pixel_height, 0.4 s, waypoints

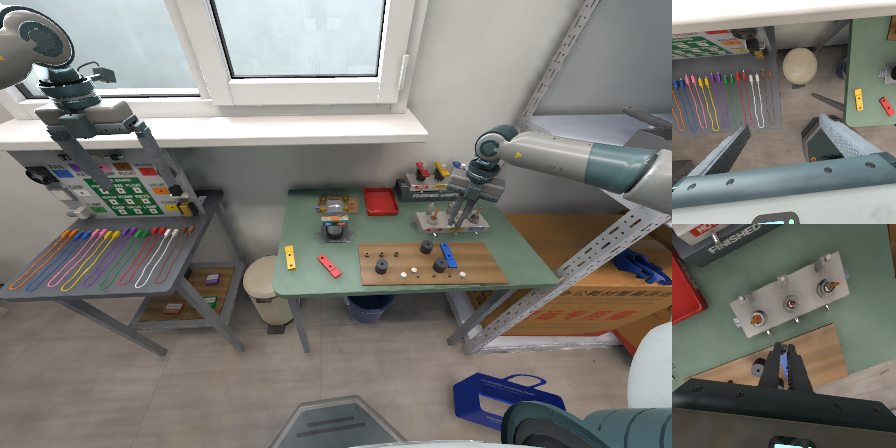R 378 497 506, 0 100 0, 87 0 -49, 13. L -460 299 438, 0 100 0, 99 0 12, 128. Base. Camera 591, 0 71 71, 100 0 0

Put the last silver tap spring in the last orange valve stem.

R441201125501500500498 L137181292500500500500 B500500500
